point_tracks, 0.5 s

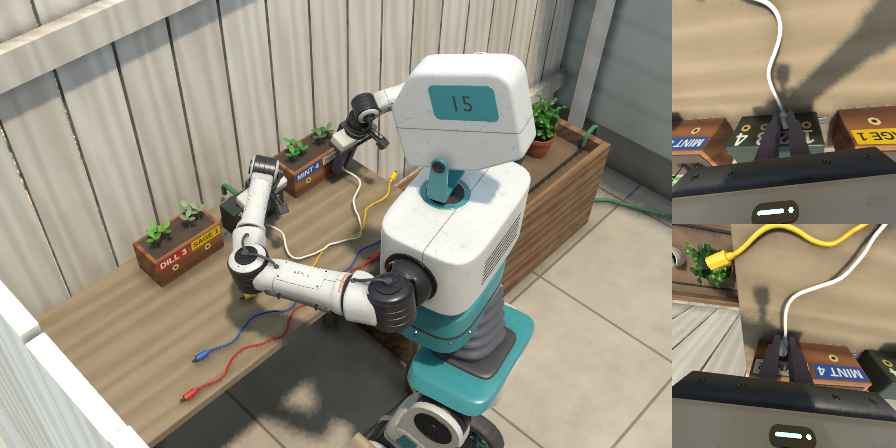R 11 -160 2215, -24 52 82, -72 47 -51, 14. L -202 -16 2069, -14 43 89, -71 58 -39, 14. Base. Camera 1511, -2 -70 -71
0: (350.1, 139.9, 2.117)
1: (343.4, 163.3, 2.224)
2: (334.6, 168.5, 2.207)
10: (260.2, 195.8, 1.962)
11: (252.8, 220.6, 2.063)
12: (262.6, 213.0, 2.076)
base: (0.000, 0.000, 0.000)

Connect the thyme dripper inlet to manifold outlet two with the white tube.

0: (350.7, 139.9, 2.114)
1: (345.4, 162.4, 2.224)
2: (333.6, 169.4, 2.201)
10: (260.5, 195.7, 1.960)
11: (251.1, 222.7, 2.057)
12: (265.2, 211.8, 2.077)
base: (-0.001, 0.000, -0.001)
